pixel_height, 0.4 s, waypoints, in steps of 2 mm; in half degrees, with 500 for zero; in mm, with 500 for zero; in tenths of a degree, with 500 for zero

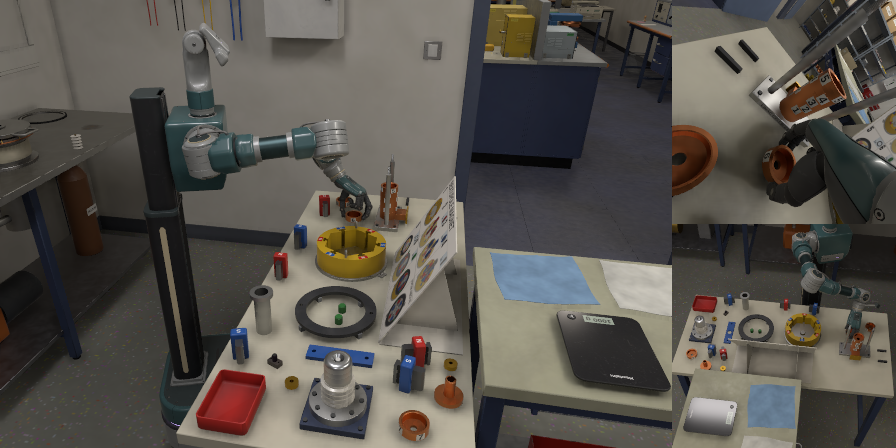R 63 781 1590, -3 98 -18, 98 -1 -21, 55, tips 15 11 124, 24 81 126, 6 81 126, -10 40 66, -21 39 60. Base. Camera 1601, 0 46 89, 100 0 0

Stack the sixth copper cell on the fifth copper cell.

R353213410500500500483t501514498i500494499m500492498r500500497l500500498 B500500500
